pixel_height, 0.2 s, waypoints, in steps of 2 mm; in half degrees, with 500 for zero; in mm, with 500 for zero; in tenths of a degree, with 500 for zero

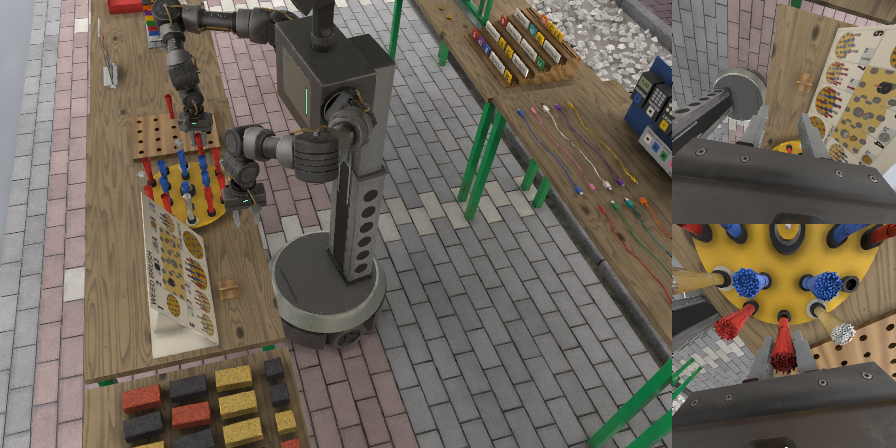R -426 1380 1564, 0 100 0, -100 0 -1, 26. L -195 1220 1062, 0 100 0, -97 0 -25, 42. Base. Camera 2343, 3 75 66, 100 -4 0

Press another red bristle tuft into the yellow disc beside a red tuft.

R198143480500500500487 L246219562500499500500 B500500500
